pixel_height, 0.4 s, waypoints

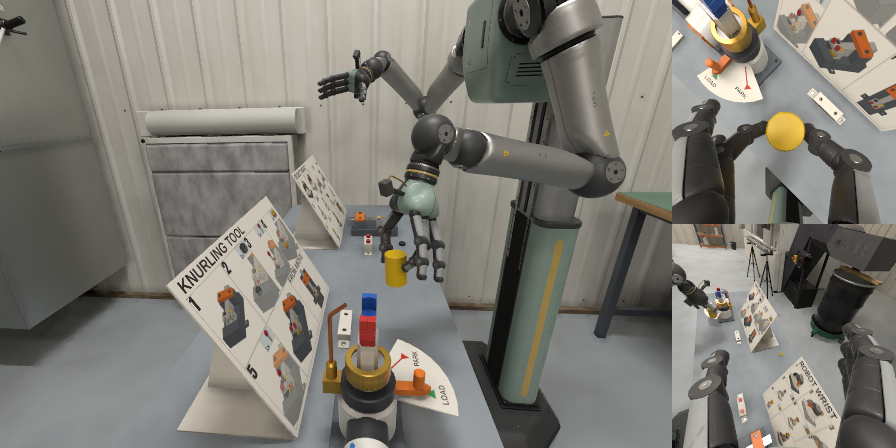R 19 -30 1118, -51 37 -78, -86 -21 46, 126, tips 0 -75 145, 23 74 147, 0 74 147, -23 74 147. L 107 272 532, -29 91 -29, -57 8 82, 34, tips 0 28 145, 23 -78 145, 0 -24 146, -23 -78 145. Base. Camera 475, -1 35 94, 100 3 0

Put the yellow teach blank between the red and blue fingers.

R340093505500500500500 L389247291505468508485t500486496i500500500m500520493r500500500 B500500500
